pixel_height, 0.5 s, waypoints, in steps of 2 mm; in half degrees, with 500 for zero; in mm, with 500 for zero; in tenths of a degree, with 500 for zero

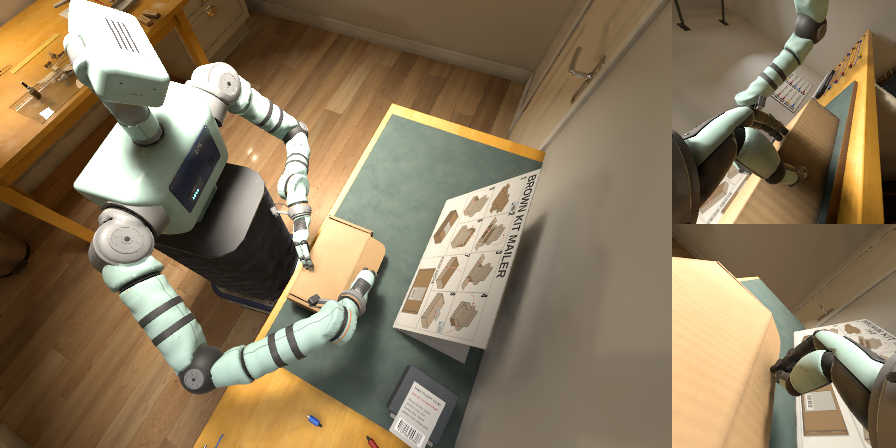R 21 815 209, 15 96 22, 56 -27 78, 0, tips 12 39 100, 19 43 106, 3 38 104. L -136 822 279, 22 77 -60, -10 63 77, 52, tips 13 -8 104, 18 -72 106, 4 -73 106. Base. Camera 1734, -7 91 42, 100 7 0

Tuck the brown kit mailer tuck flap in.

R364281453499499501500t498498501i501503501m500502501 L308258453502500501485t500500500i500506499m499508499 B500500500
